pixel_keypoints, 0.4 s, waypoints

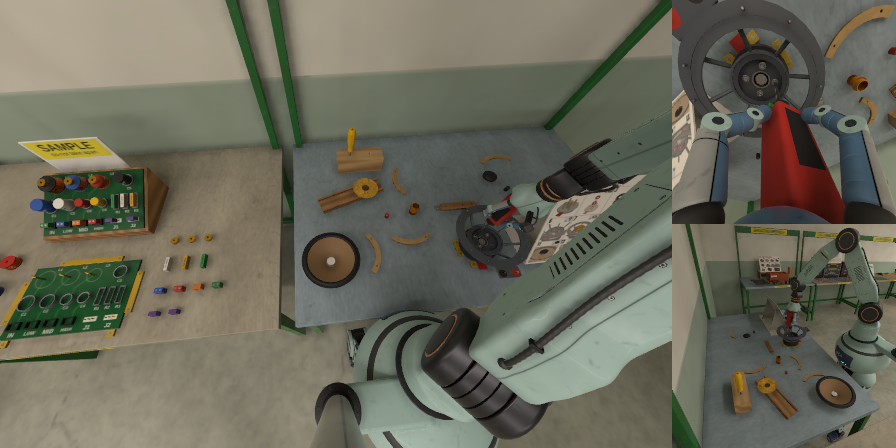R 480 -23 658, -7 35 93, -49 -83 27, 40, tips 0 -24 145, 21 19 145, -30 11 146. Base. Camera 751, 0 -48 -87

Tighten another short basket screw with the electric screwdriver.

R700456487668495492657476486t501516493i469488481m536486481 B500500500
